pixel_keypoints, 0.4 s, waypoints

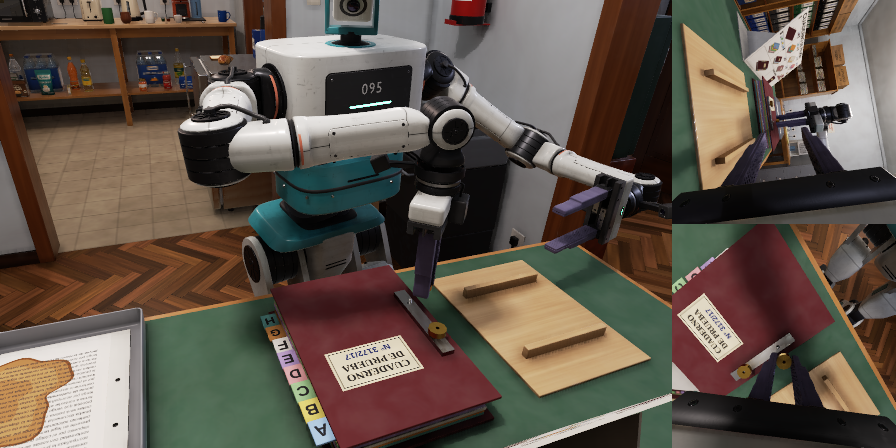R 140 94 759, -2 88 48, 38 -44 81, 26. L 391 8 844, -85 28 -45, -3 -87 -50, 64. Base. Camera 536, 2 -88 -48

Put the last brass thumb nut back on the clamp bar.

R590489496578598502584580492 L761478500 B500500500
